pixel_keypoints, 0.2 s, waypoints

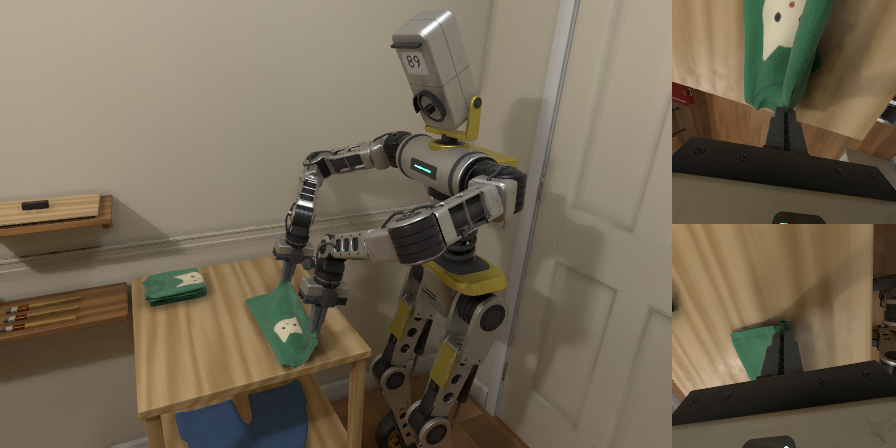R -150 165 1358, -26 89 36, 90 9 43, 3. L -52 253 1096, -24 94 22, 89 13 44, 3. Base. Camera 1488, 2 -93 -36

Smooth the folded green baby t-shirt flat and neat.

R464534508451584509456585506 L498598513488663512482662515 B500500499
